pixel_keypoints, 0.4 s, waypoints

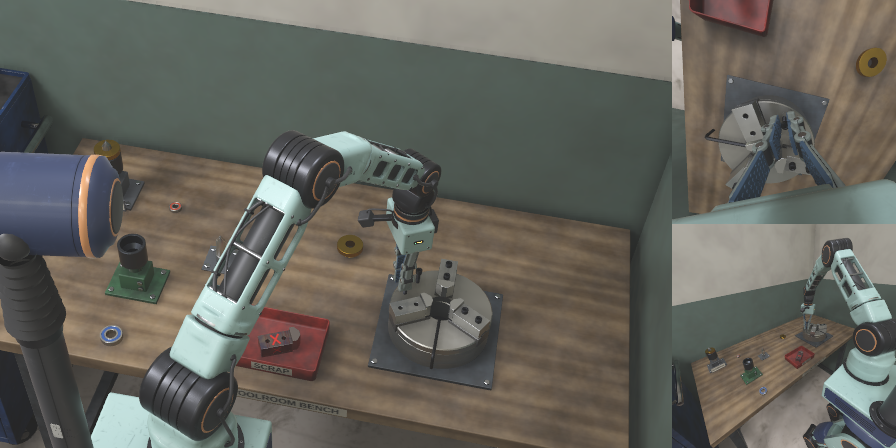R 130 104 1945, -3 69 73, -29 -70 65, 12. Base. Camera 1592, 3 -69 -72

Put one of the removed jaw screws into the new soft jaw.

R576505479573577481567562479 B500500500
